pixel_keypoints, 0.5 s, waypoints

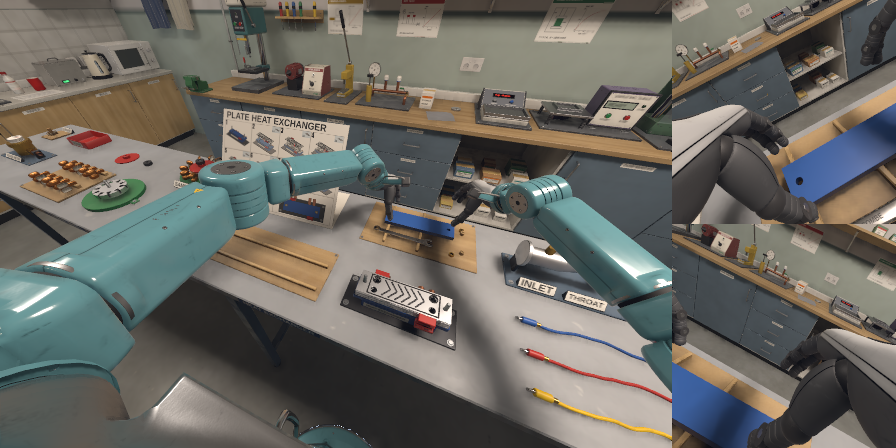R 336 -41 626, -26 48 84, 36 -76 54, 79, tips 15 -1 124, 21 94 126, 4 92 125. L 173 -52 682, 29 76 58, -37 65 -67, 72, tips 15 -3 125, 21 -90 125, 4 -91 125. Base. Head 22 44. Camera 498, 0 -72 -69

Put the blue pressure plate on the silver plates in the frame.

R649450542615511513616479522t500504500i500497500m500498500 L550420500553485505558461496t500500500i500500500m500500500 B500500500
